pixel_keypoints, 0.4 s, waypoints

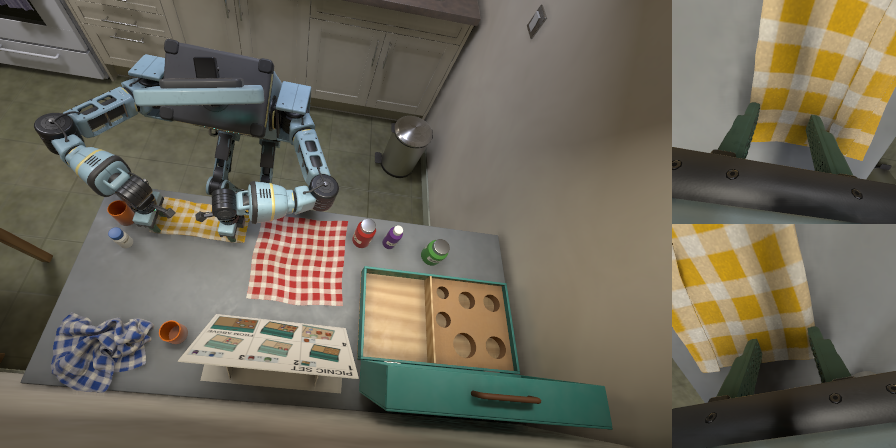R -610 -7 1127, -14 42 90, -10 90 -43, 50. L -359 27 1153, -13 42 90, 9 -90 43, 50. Base. Camera 1111, 13 -43 -90

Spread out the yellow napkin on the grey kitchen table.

R312474507328484506322511506 L393489505401498505396524505 B500500500
